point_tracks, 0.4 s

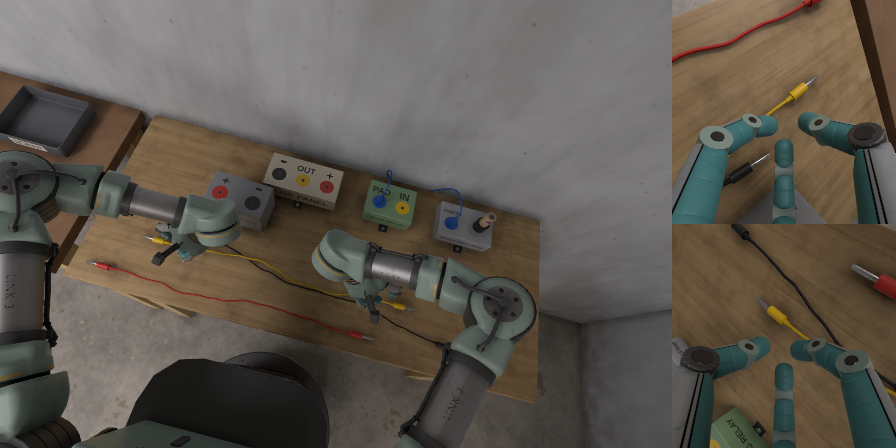R 108 163 839, 44 45 78, -86 -3 51, 20, tips 0 -23 146, 13 8 146, -13 8 147. L -367 37 831, -63 17 76, -74 -41 -53, 20, tips 0 23 147, 13 -7 146, -14 -8 146. Base. Camera 898, 11 -38 -92
0: (361.0, 275.2, 0.745)
1: (388.6, 293.2, 0.829)
2: (373.0, 291.1, 0.849)
3: (0.000, -0.023, 0.146)
4: (0.013, 0.008, 0.146)
5: (-0.013, 0.008, 0.147)
10: (195.1, 230.8, 0.740)
11: (169.4, 235.5, 0.820)
12: (186.1, 242.1, 0.841)
13: (0.000, 0.023, 0.147)
14: (0.013, -0.007, 0.146)
15: (-0.014, -0.008, 0.146)
base: (0.000, 0.000, 0.000)

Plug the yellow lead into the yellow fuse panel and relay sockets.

0: (355.6, 277.0, 0.753)
1: (385.3, 294.8, 0.833)
2: (370.0, 293.4, 0.853)
4: (0.014, 0.007, 0.146)
10: (193.9, 231.4, 0.752)
11: (166.6, 234.7, 0.829)
12: (182.9, 241.7, 0.851)
